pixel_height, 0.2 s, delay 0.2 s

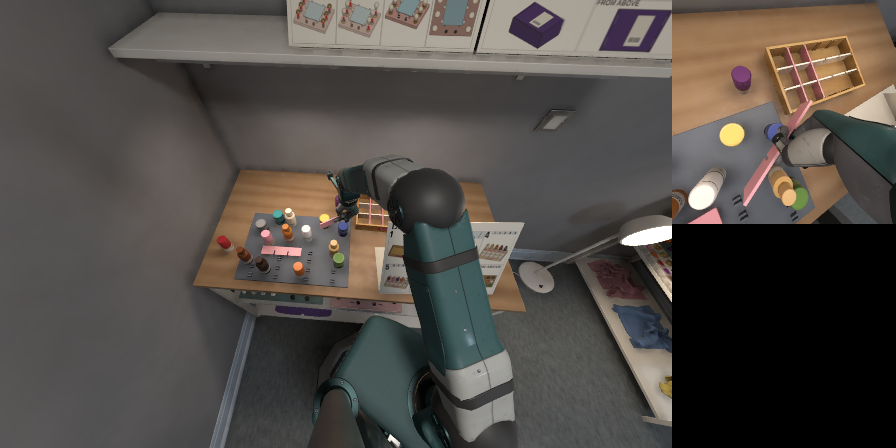R 3 713 453, -56 80 -22, 75 60 29, 0, tips 39 73 97, 20 42 117, 6 40 64. Base. Head 35 58. Camera 850, 0 85 53, 100 0 0

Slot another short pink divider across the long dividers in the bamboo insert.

R360215125500463500500t496499501i500500500m500500500 B500500500
